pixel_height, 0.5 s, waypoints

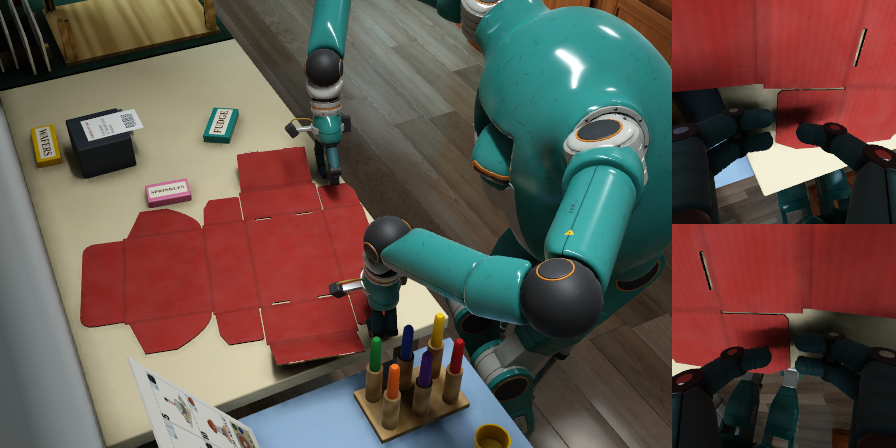R -5 1023 1260, 6 97 -25, -20 26 94, 19, tips 0 -19 129, 12 17 130, -12 17 130. L 71 1021 898, -4 97 25, -21 -25 95, 19, tips 0 19 129, 12 -17 130, -12 -17 130. Base. Camera 1039, 0 67 74, 100 -1 0

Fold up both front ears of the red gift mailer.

R330185002500500500501t500500501i500501501m500501501 L374318004500500500501t500500501i500499501m500499501 B500500500
